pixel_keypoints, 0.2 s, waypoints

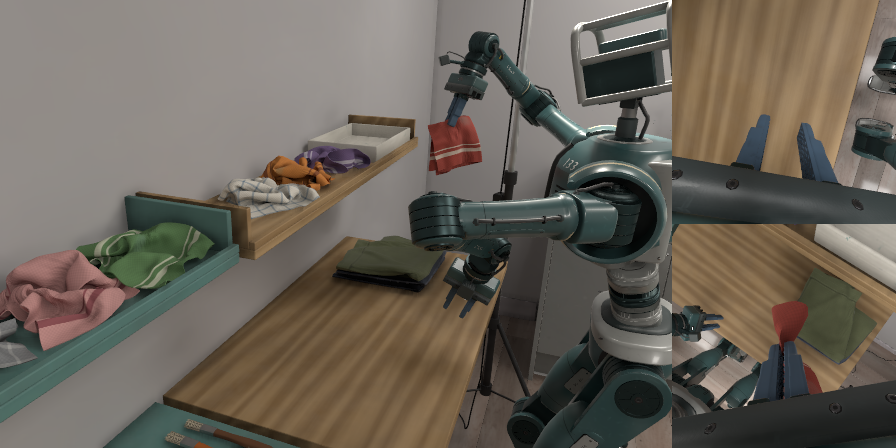R 301 -269 1465, -38 91 16, -40 -31 86, 4. L 281 197 1313, -23 72 65, 85 48 -23, 31. Base. Camera 1509, 1 -94 -33

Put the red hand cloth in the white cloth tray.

R636301512620367512616365507 B500500500
